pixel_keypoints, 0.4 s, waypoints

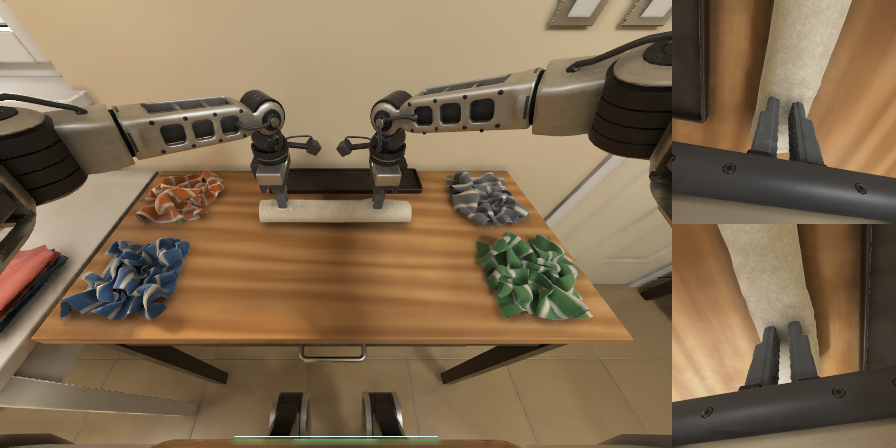R 99 -55 567, 0 65 76, 0 -76 65, 11. L -127 -56 567, 0 65 76, 1 76 -65, 11. Base. Head 0 50. Camera 1254, 0 -65 -76

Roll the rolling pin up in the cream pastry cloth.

R547395523540467515538451523 L437394522447465518448451518 B500500500 E500499
